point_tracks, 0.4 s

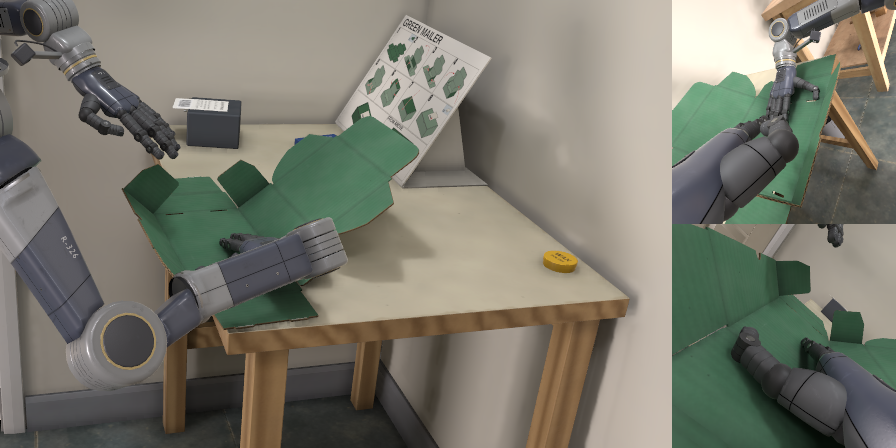R -134 111 1311, -23 74 64, -42 -67 62, 70, tips 94 65 66, 26 145 96, 4 156 99, -19 146 96, -42 122 86. L -359 -109 1358, -5 92 38, -93 -18 32, 48, tips 46 -84 63, 26 -143 98, 4 -153 102, -18 -144 98, -39 -123 85. Base. Camera 1389, 9 -91 -40
0: (262.4, 238.3, 1.235)
1: (259.2, 315.6, 1.283)
2: (238.4, 273.9, 1.339)
3: (0.094, 0.065, 0.066)
4: (0.026, 0.145, 0.096)
5: (0.004, 0.156, 0.099)
6: (-0.019, 0.146, 0.096)
7: (-0.042, 0.122, 0.086)
10: (107.2, 81.7, 1.312)
11: (93.6, 152.0, 1.369)
12: (129.6, 158.6, 1.347)
13: (0.046, -0.084, 0.063)
14: (0.026, -0.143, 0.098)
15: (0.004, -0.153, 0.102)
16: (-0.018, -0.144, 0.098)
17: (-0.039, -0.123, 0.085)
base: (0.000, 0.000, 0.000)

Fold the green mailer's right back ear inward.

0: (260.8, 244.0, 1.243)
1: (257.4, 319.8, 1.289)
2: (239.5, 287.0, 1.339)
3: (0.095, 0.063, 0.068)
4: (0.028, 0.138, 0.103)
5: (0.004, 0.147, 0.109)
6: (-0.019, 0.142, 0.101)
7: (-0.042, 0.119, 0.089)
10: (115.3, 85.8, 1.302)
11: (90.7, 156.2, 1.358)
12: (149.1, 163.2, 1.340)
13: (0.031, -0.001, 0.124)
14: (0.021, -0.106, 0.125)
15: (0.004, -0.107, 0.125)
16: (-0.013, -0.108, 0.122)
17: (-0.028, -0.104, 0.103)
